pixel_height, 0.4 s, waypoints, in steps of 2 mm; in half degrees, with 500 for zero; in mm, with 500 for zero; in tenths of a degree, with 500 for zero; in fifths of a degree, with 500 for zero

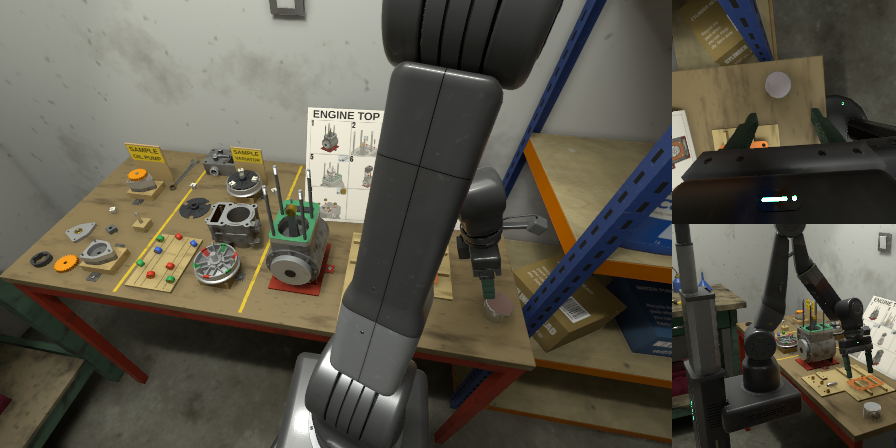R 310 554 388, 35 93 -7, -19 0 -98, 77. Base. Head 9 46. Camera 1517, 0 72 70, 100 0 0

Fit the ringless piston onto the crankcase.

R500290449498532492500 B500500500 E499499
